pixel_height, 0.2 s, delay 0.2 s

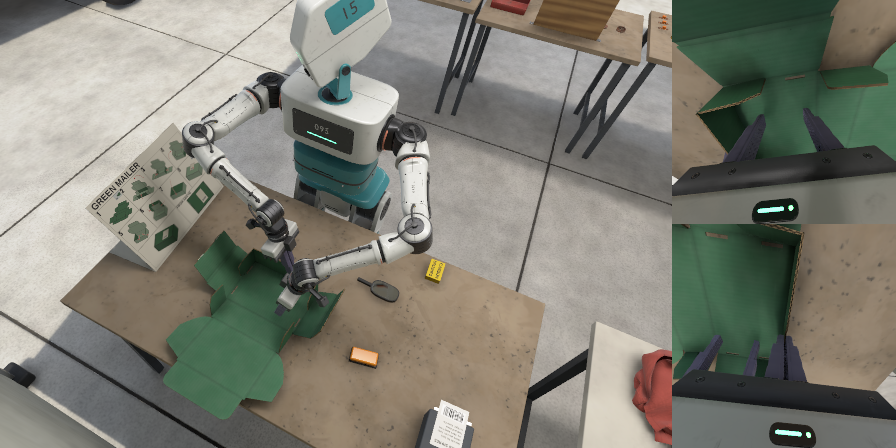R -97 1155 681, 18 98 -11, 47 1 88, 3. L -107 1181 576, -26 95 14, -47 0 -88, 70. Base. Camera 1220, 3 80 60, 100 -4 0

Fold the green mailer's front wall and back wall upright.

R290268057502501499497 L288301126491499485526 B500500500
